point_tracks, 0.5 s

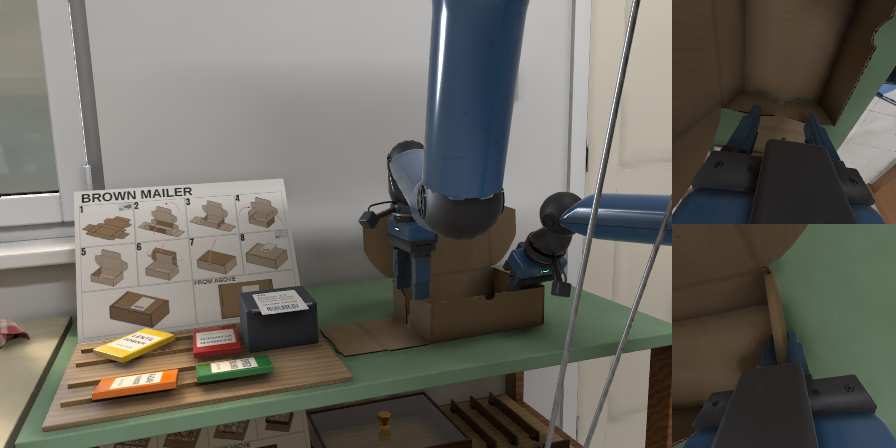R 350 145 1111, -14 72 68, 95 -10 30, 14. L 136 112 1028, 4 98 17, 32 15 -94, 63. Base. Camera 376, -4 -98 -17
0: (539.0, 255.2, 1.030)
1: (508.1, 298.9, 1.106)
2: (523.0, 296.4, 1.116)
10: (409.5, 219.7, 1.007)
11: (421.2, 291.7, 0.989)
12: (400.6, 279.9, 1.067)
base: (0.000, 0.000, 0.000)

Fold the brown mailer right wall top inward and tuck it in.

0: (539.9, 255.3, 1.031)
1: (509.7, 298.3, 1.108)
2: (520.4, 296.9, 1.116)
10: (374.3, 198.9, 0.958)
11: (392.9, 267.3, 0.978)
12: (372.7, 262.9, 1.010)
